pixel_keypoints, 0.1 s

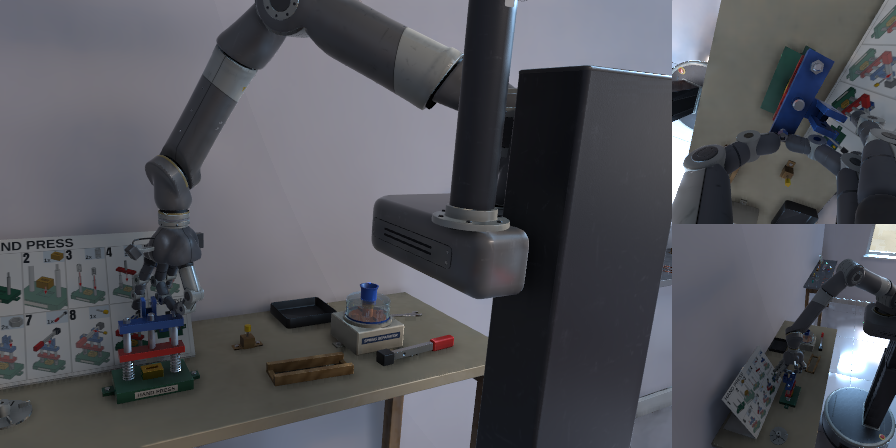R -325 174 1065, -5 98 20, -76 -16 63, 6, tips 0 -17 158, 30 96 176, 0 12 160, -30 105 172. Base. Camera 558, 5 -98 -20

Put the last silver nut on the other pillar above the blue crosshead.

R339544501342631503337627499t500509495i500500500m500486492r500503497 B500500500
